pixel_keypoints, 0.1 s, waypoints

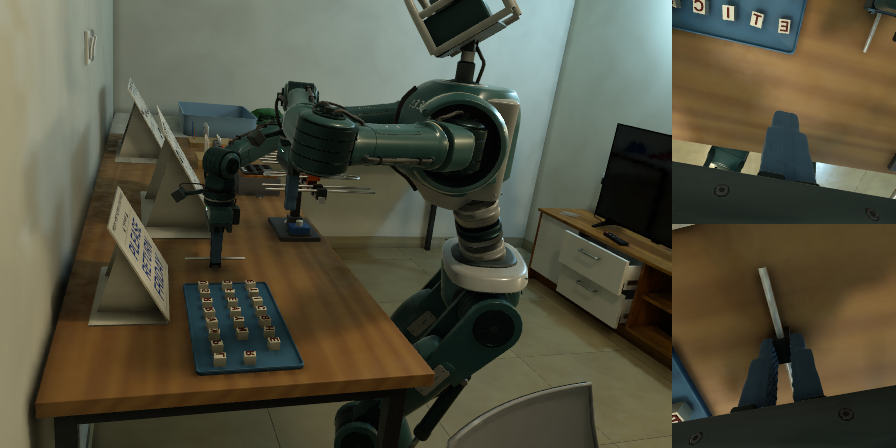R -264 69 1305, -12 95 30, -29 -33 90, 13. L -92 -41 1194, -11 94 31, -28 -33 90, 0. Base. Camera 509, 11 -95 -30

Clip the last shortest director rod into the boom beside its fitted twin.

R384448493380529497380525489 L459380499453466500455470500 B501500500
